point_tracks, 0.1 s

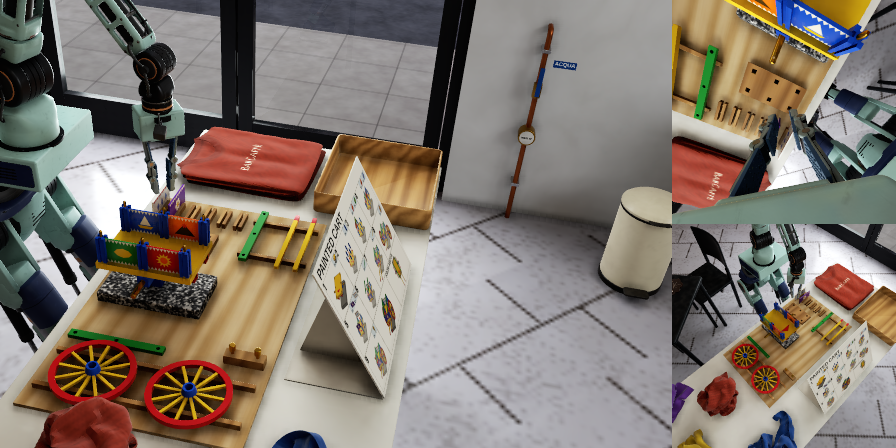R -384 -93 1685, -7 82 57, -88 22 -43, 22. Base. Camera 1070, 7 -82 -57
0: (158.5, 132.8, 1.617)
1: (170.8, 179.1, 1.694)
2: (152.3, 182.8, 1.676)
base: (0.000, 0.000, 0.000)

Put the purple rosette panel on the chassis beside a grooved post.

0: (164.2, 133.6, 1.667)
1: (176.8, 179.8, 1.739)
2: (157.9, 180.7, 1.731)
